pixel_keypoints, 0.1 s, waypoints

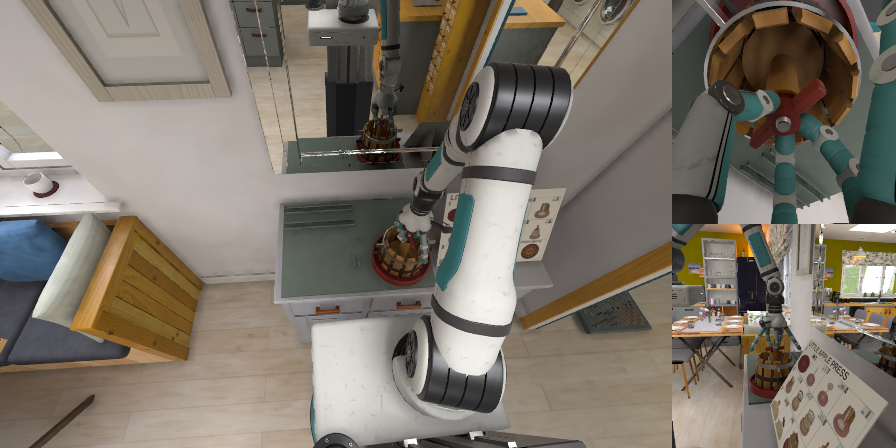R 249 38 964, 0 56 83, -100 2 -2, 21, tips 0 -19 146, 98 -32 141, 11 14 146, -10 15 146, -100 -32 140. Base. Camera 1017, 0 -55 -83

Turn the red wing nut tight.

R580485499575517495568512503t500526483i498500502m486482486r512478485l500500500 B500500500
